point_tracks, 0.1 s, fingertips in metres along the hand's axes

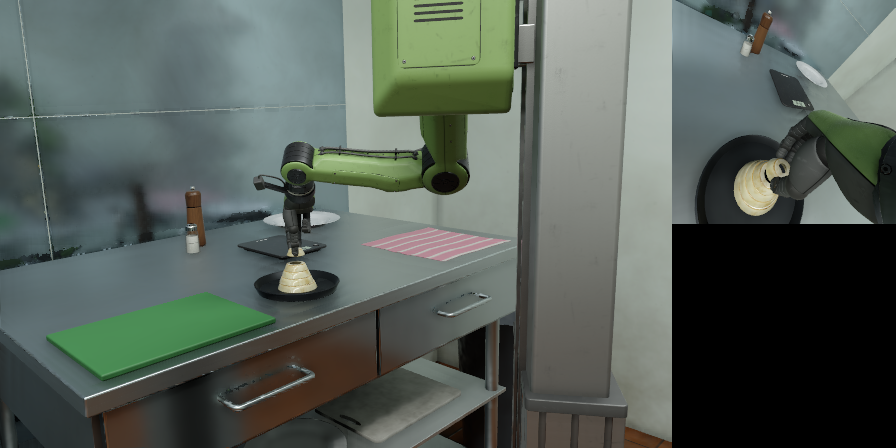R -91 51 1342, 3 98 20, -8 -19 98, 26, tips 15 25 125, 23 66 125, 6 67 126, -10 41 61. Base. Camera 411, -3 -98 -20
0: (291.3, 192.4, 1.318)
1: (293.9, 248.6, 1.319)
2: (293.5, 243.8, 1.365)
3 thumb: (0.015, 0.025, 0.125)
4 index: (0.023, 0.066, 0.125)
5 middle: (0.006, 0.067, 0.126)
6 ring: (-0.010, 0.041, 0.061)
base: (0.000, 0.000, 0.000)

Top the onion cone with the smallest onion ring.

0: (291.2, 193.2, 1.319)
1: (293.9, 248.6, 1.327)
2: (293.4, 245.3, 1.358)
3 thumb: (0.015, 0.029, 0.123)
4 index: (0.023, 0.065, 0.125)
5 middle: (0.006, 0.064, 0.125)
